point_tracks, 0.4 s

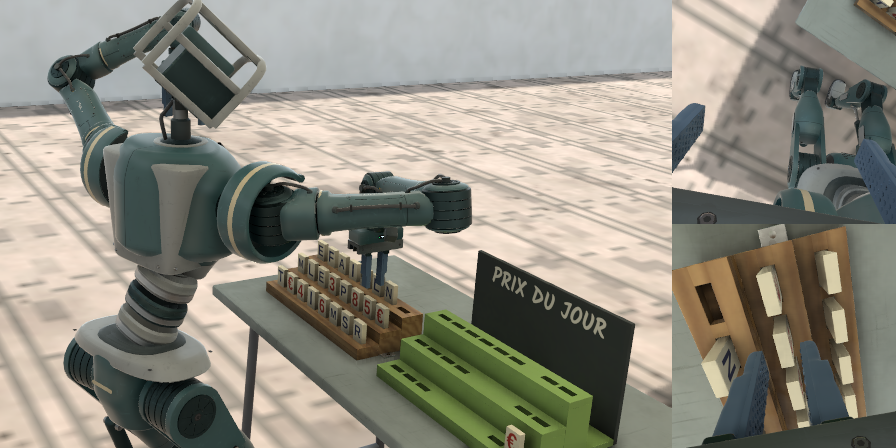R 80 121 1947, -5 95 30, -86 12 -50, 25. L -345 -248 2074, -4 95 31, 75 24 -62, 110. Base. Camera 846, 4 -95 -31
0: (375.6, 226.2, 1.910)
1: (380.9, 277.9, 1.958)
2: (363.3, 281.0, 1.936)
10: (183.4, 61.6, 2.037)
11: (202.7, 119.1, 2.034)
12: (165.9, 109.8, 2.115)
base: (0.000, 0.000, 0.000)

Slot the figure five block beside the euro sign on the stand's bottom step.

0: (371.7, 247.0, 1.935)
1: (377.1, 297.3, 1.984)
2: (359.7, 300.6, 1.962)
10: (183.4, 61.6, 2.037)
11: (202.8, 119.0, 2.034)
12: (165.9, 109.8, 2.114)
